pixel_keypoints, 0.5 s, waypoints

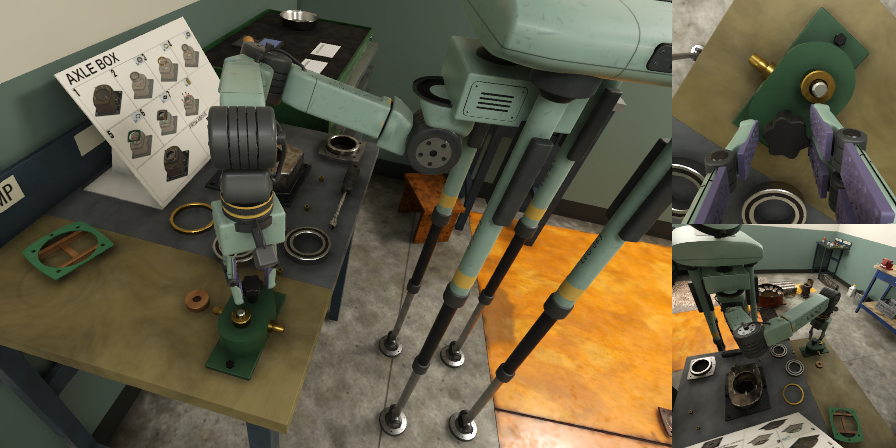R -126 87 592, -10 74 67, -91 21 -37, 39. Base. Camera 573, 10 -74 -67

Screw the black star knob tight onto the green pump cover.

R412494502418560519414605482 B500500500
